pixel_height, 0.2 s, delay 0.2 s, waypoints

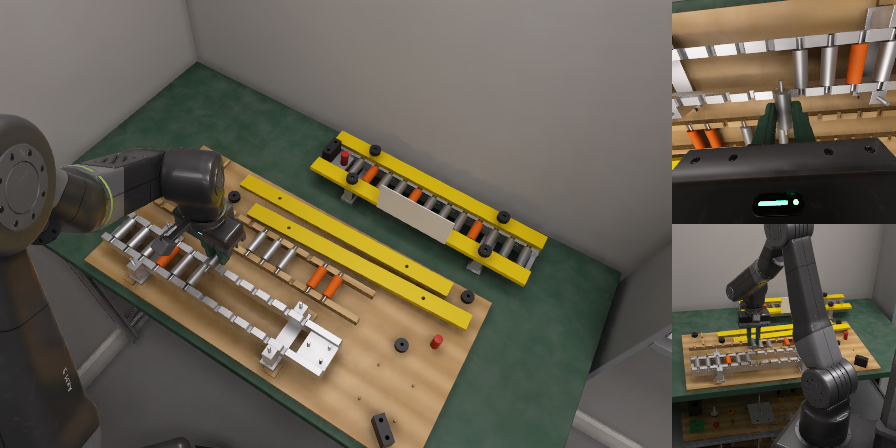R -161 801 447, 1 100 0, -85 1 52, 18. Base. Camera 905, 5 84 54, 100 -6 0

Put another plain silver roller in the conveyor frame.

R209275087499500501482 B500500500
